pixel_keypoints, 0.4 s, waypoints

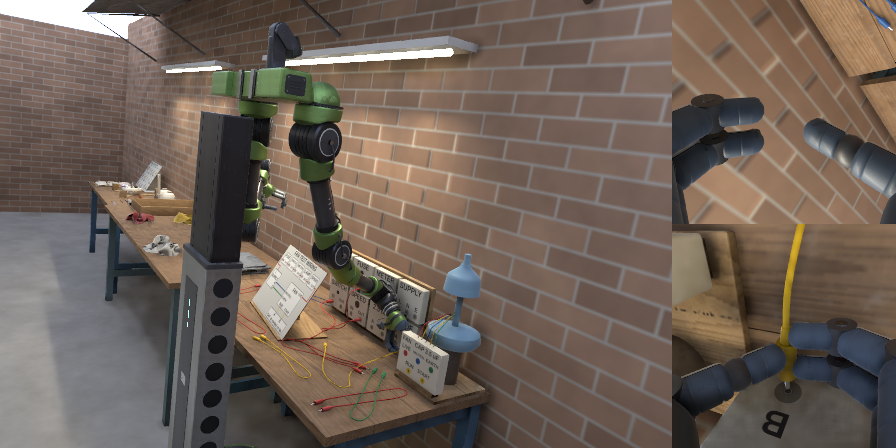R 230 467 1815, 11 99 -7, -61 12 78, 2, tips 0 -8 126, 12 11 131, -12 12 130. L -254 -72 2285, 55 65 52, -83 37 41, 24, tips 0 21 130, 12 -20 131, -12 -20 131. Base. Camera 808, 13 -97 -19

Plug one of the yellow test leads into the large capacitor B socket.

R562641504567690507564690503t500518486i500482487m500482488 L427448500441477499446473501t500500500i500500500m500500500 B499500500
